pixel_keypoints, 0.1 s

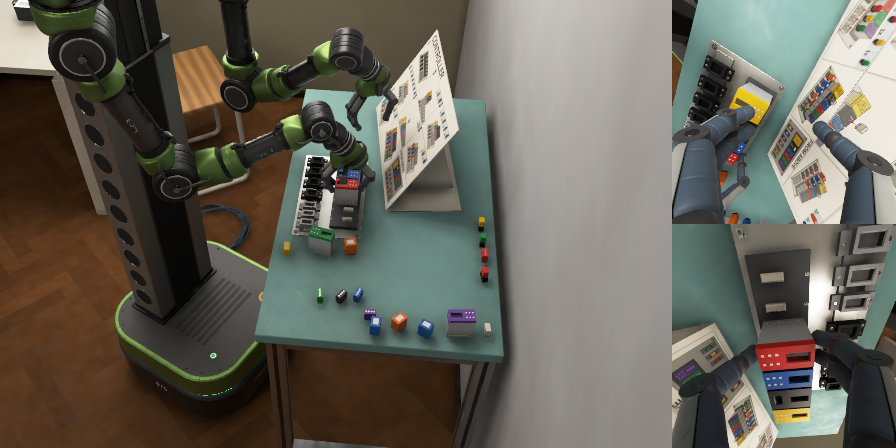R 29 -95 1782, -1 57 82, -100 -8 4, 54, tips 0 -34 144, 12 37 146, -12 37 146. L 90 -267 1828, -1 68 73, 93 -26 25, 63, tips 0 41 145, 12 -40 146, -12 -40 146. Base. Camera 1303, 1 -68 -73

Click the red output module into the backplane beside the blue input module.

R512387493527436493495433493t500497500i500504500m500504500 L536285500551337501518349500t500500500i500499500m500499500 B500500500
